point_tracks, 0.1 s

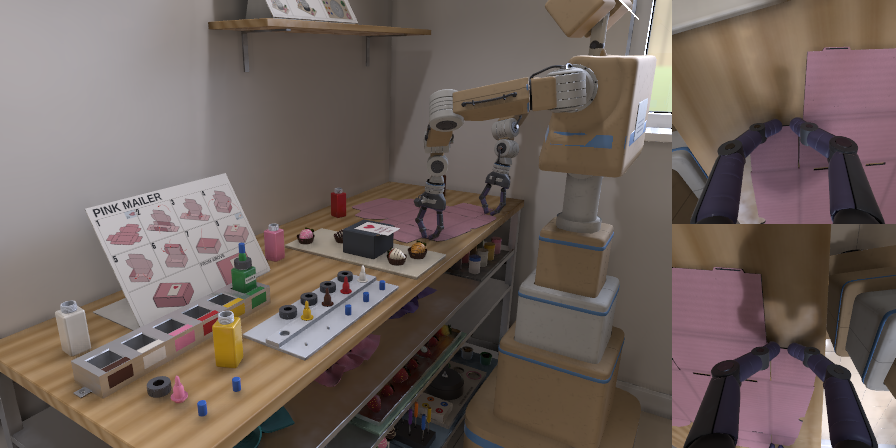R 573 -48 1939, -18 95 25, 70 31 -65, 8, tips 0 -13 146, 0 12 147. L 301 37 1694, -6 94 33, -69 -28 67, 8, tips 0 15 147, 0 -10 146. Base. Camera 578, -1 -95 -31
0: (497.3, 178.8, 1.909)
1: (485.6, 209.1, 1.948)
2: (492.2, 211.2, 1.930)
3: (0.000, -0.013, 0.146)
4: (0.000, 0.012, 0.147)
10: (432.0, 199.0, 1.655)
11: (424.1, 233.1, 1.704)
12: (431.0, 235.6, 1.685)
13: (0.000, 0.015, 0.147)
14: (0.000, -0.010, 0.146)
base: (0.000, 0.000, 0.000)

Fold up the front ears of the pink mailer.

0: (498.3, 179.1, 1.908)
1: (486.2, 209.5, 1.948)
2: (496.4, 212.2, 1.922)
4: (0.000, 0.025, 0.150)
10: (440.2, 200.5, 1.643)
11: (431.9, 234.4, 1.695)
12: (441.8, 237.5, 1.671)
13: (0.000, 0.014, 0.147)
14: (0.000, -0.020, 0.149)
